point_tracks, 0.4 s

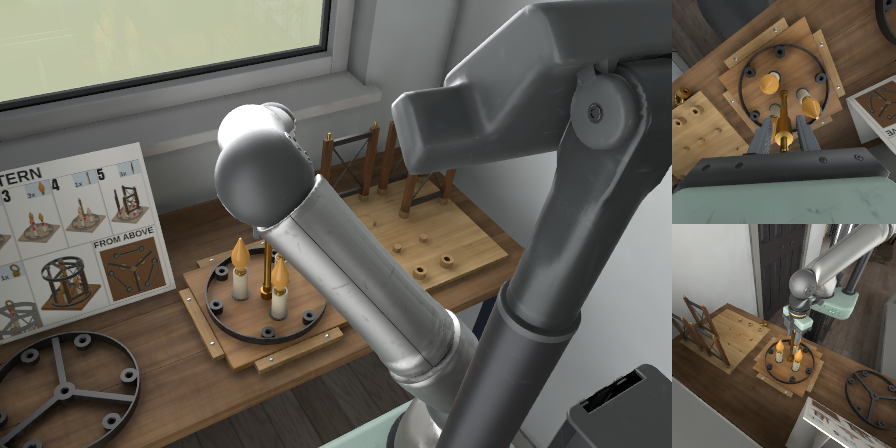R -122 12 1111, -10 74 67, -99 -1 -13, 34. Camera 1719, 10 -74 -67
0: (269.5, 177.6, 1.030)
1: (282.6, 229.5, 1.114)
2: (253.1, 229.4, 1.107)

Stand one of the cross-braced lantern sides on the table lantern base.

0: (273.9, 147.4, 0.999)
1: (287.3, 203.0, 1.083)
2: (257.0, 202.8, 1.075)
